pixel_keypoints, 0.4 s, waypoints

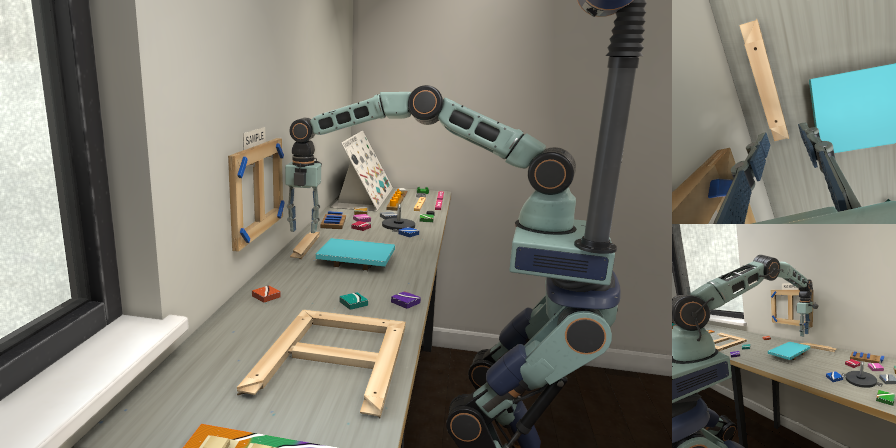R -97 2 1637, -1 96 28, 98 7 -18, 51. Base. Camera 1362, 1 -96 -28

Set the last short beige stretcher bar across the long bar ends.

R467441500 B506444500
